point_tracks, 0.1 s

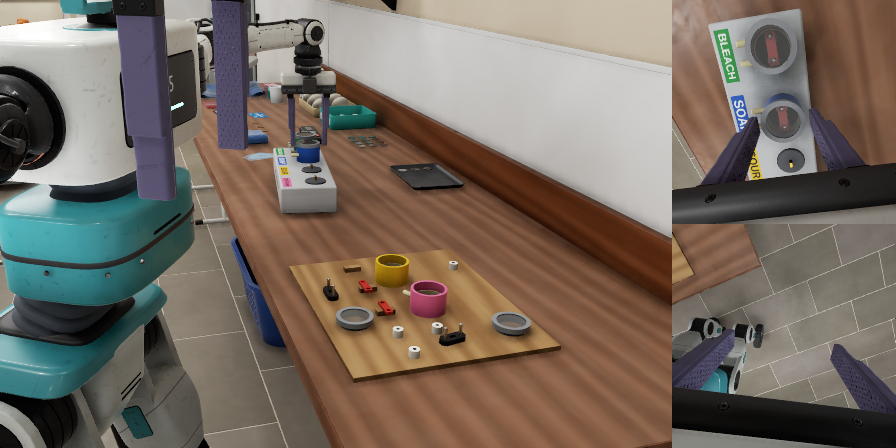R -103 -52 531, -1 94 35, -23 34 -91, 128. L -68 -207 1733, -1 94 35, 99 -4 12, 66. Base. Camera 531, 1 -94 -35
0: (189.0, -13.3, 0.488)
1: (233.9, 132.2, 0.598)
2: (152.7, 182.0, 0.463)
10: (307.3, 90.6, 1.691)
11: (324.9, 138.8, 1.738)
12: (290.2, 139.6, 1.728)
base: (0.000, 0.000, 0.000)

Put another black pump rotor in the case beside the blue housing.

0: (189.0, -13.0, 0.488)
1: (233.9, 132.4, 0.598)
2: (152.7, 182.2, 0.463)
10: (307.3, 89.4, 1.689)
11: (325.9, 137.7, 1.737)
12: (289.2, 138.5, 1.726)
